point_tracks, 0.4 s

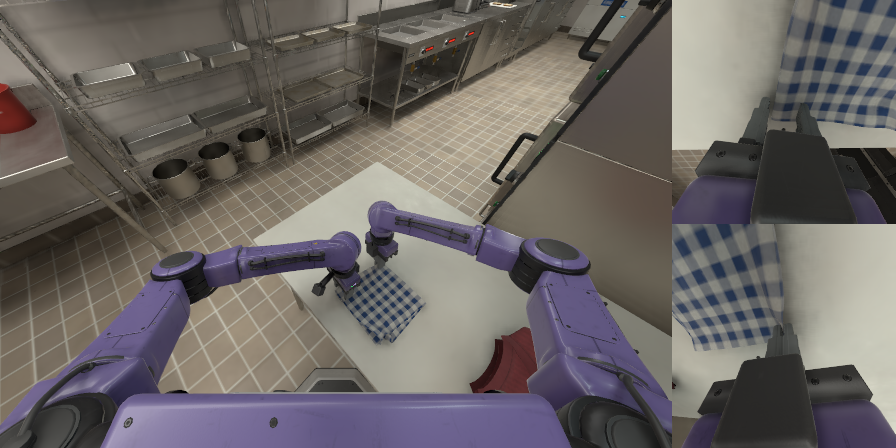R 146 129 744, 10 72 69, -57 -53 63, 3. L 23 198 687, 4 65 76, 57 61 -55, 40. Base. Head 0 52. Camera 688, 0 -62 -79
0: (380.4, 237.6, 0.661)
1: (381.3, 264.2, 0.736)
2: (376.5, 259.7, 0.751)
10: (341.9, 268.0, 0.596)
11: (348.4, 295.3, 0.670)
12: (336.9, 280.2, 0.703)
base: (0.000, 0.000, 0.000)
head: (0.000, 0.906)

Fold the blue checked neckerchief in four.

0: (380.4, 237.7, 0.661)
1: (381.4, 264.4, 0.737)
2: (376.4, 259.7, 0.752)
10: (342.3, 269.3, 0.600)
11: (348.3, 296.0, 0.675)
12: (336.9, 280.9, 0.708)
